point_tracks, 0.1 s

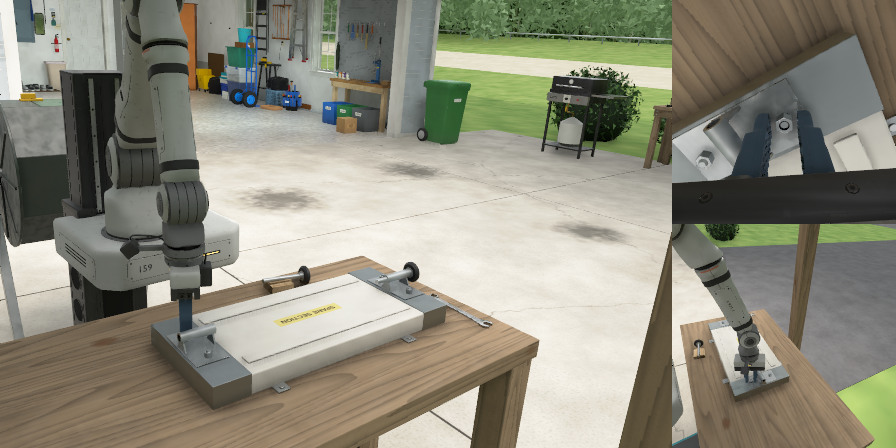R -263 177 1024, -5 95 31, -26 -31 92, 21. Base. Camera 563, 6 -95 -31
0: (183.3, 260.1, 0.987)
1: (185.2, 329.5, 1.005)
2: (184.7, 318.6, 1.043)
base: (0.000, 0.000, 0.000)

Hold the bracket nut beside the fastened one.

0: (183.3, 260.1, 0.987)
1: (185.2, 327.6, 1.012)
2: (184.9, 320.4, 1.036)
